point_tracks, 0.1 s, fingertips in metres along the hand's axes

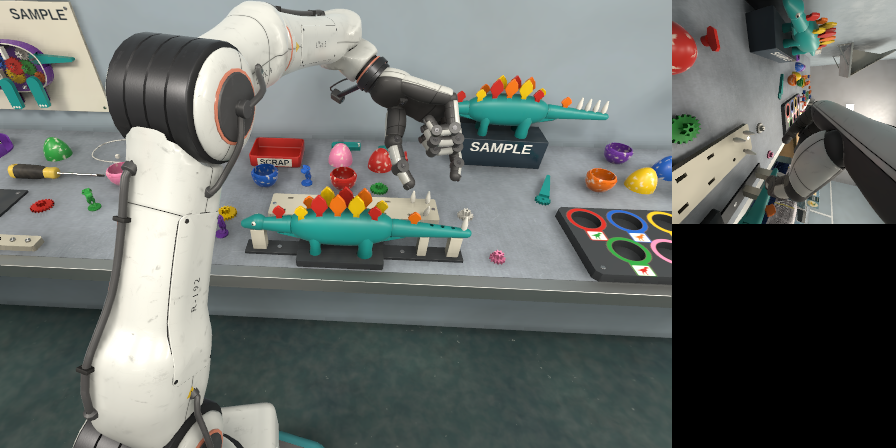R 175 -90 704, 20 98 -7, 96 -18 22, 46, tips 22 19 177, 22 111 178, 9 62 105, -14 57 94, -31 55 84. Base. Camera 491, 1 -76 -65
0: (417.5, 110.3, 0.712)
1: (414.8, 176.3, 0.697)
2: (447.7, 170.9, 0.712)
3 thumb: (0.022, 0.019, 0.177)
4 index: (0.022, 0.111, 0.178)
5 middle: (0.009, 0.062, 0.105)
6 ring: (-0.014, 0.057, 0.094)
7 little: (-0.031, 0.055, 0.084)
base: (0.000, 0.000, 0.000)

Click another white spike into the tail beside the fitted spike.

0: (417.5, 110.3, 0.712)
1: (418.2, 175.7, 0.698)
2: (444.3, 171.5, 0.710)
3 thumb: (0.022, 0.028, 0.177)
4 index: (0.022, 0.099, 0.178)
6 ring: (-0.014, 0.058, 0.094)
7 little: (-0.030, 0.055, 0.084)
